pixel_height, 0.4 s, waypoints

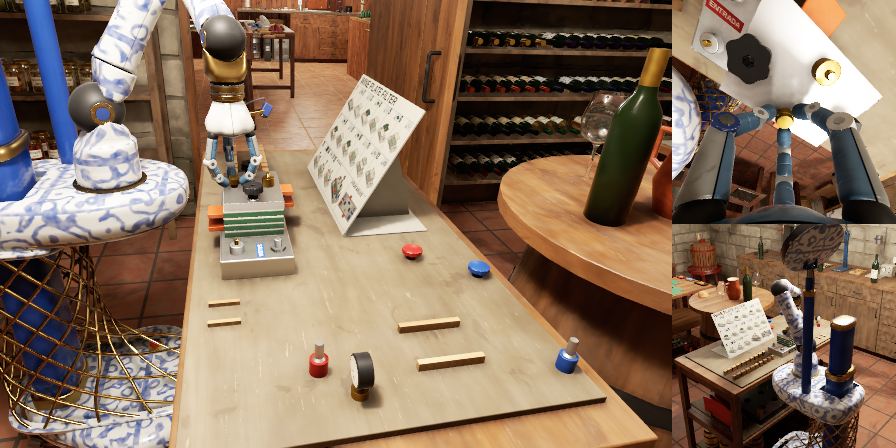R -185 333 848, 1 100 1, 33 1 -94, 23, tips 0 -19 147, 17 10 147, -18 10 147. Base. Camera 479, 2 45 89, 100 -4 0

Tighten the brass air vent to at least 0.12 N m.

R233176145501545501480t500508498i490495497m508495497 B500500500
